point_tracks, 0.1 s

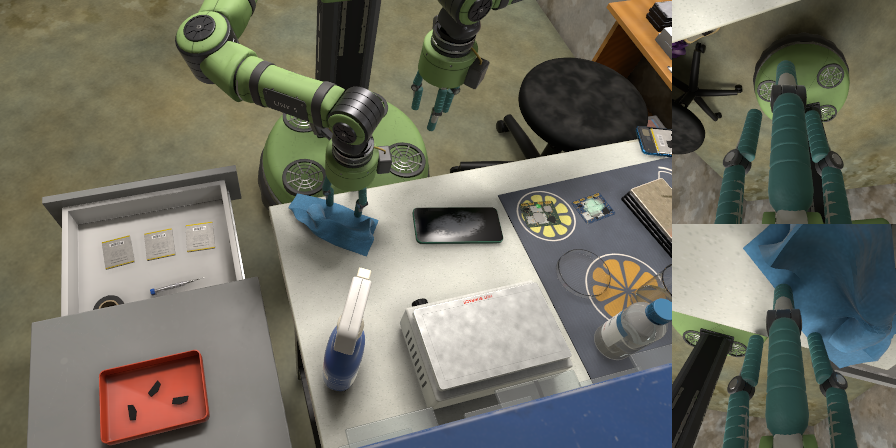R 20 -44 935, -3 47 88, -40 80 -44, 49. L 167 -198 911, -5 52 85, -89 36 -27, 47. Camera 1051, 5 -51 -86
0: (350.5, 159.7, 0.829)
1: (353.8, 183.3, 0.950)
2: (338.8, 213.6, 0.919)
10: (446.5, 55.8, 0.809)
11: (414.0, 115.9, 0.902)
12: (446.5, 104.4, 0.920)

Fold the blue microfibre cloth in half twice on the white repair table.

0: (349.7, 167.7, 0.824)
1: (356.4, 191.8, 0.944)
2: (335.9, 219.9, 0.916)
10: (446.4, 56.7, 0.809)
11: (413.9, 116.6, 0.902)
12: (446.4, 105.1, 0.920)
